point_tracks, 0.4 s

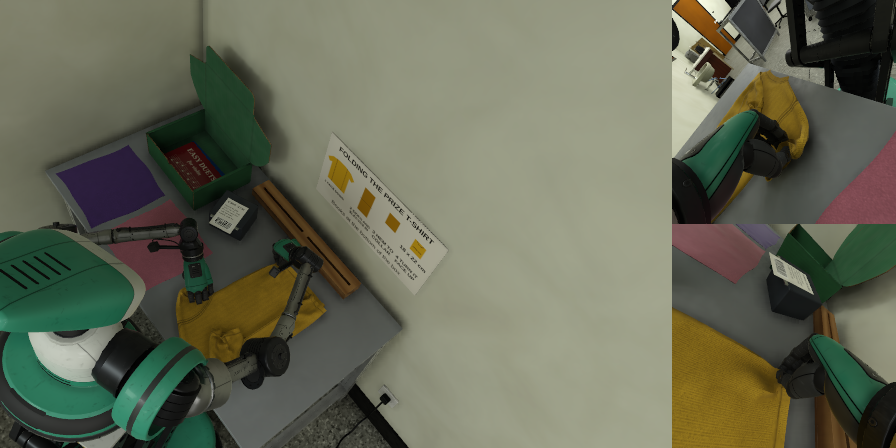R -180 125 1716, -20 52 83, -51 -78 36, 0, tips 17 48 121, 16 59 126, 4 51 123, -13 50 122, -27 52 109. L -430 209 1610, -19 54 82, -32 -83 46, 0, tips 18 -48 119, 21 -61 124, 5 -59 123, -13 -61 121, -27 -63 109. Base. Camera 1534, 19 -53 -82
0: (283.2, 244.1, 1.616)
1: (280.2, 264.7, 1.712)
2: (277.2, 259.7, 1.719)
3: (0.017, 0.048, 0.121)
4: (0.016, 0.059, 0.126)
5: (0.004, 0.051, 0.123)
6: (-0.013, 0.050, 0.122)
7: (-0.027, 0.052, 0.109)
10: (190.7, 274.5, 1.511)
11: (191.2, 289.8, 1.615)
12: (192.5, 295.7, 1.605)
13: (0.018, -0.048, 0.119)
14: (0.021, -0.061, 0.124)
15: (0.005, -0.059, 0.123)
16: (-0.013, -0.061, 0.121)
17: (-0.027, -0.063, 0.109)
base: (0.000, 0.000, 0.000)

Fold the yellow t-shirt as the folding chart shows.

0: (283.3, 244.0, 1.616)
1: (280.2, 264.7, 1.713)
2: (277.3, 259.7, 1.720)
3: (0.020, 0.069, 0.109)
4: (0.020, 0.038, 0.117)
5: (0.004, 0.047, 0.121)
6: (-0.013, 0.051, 0.122)
7: (-0.027, 0.053, 0.109)
10: (190.9, 276.0, 1.512)
11: (191.2, 291.1, 1.616)
12: (192.6, 297.0, 1.606)
13: (0.019, -0.063, 0.111)
14: (0.020, -0.045, 0.119)
15: (0.004, -0.054, 0.122)
16: (-0.013, -0.057, 0.121)
17: (-0.027, -0.059, 0.109)
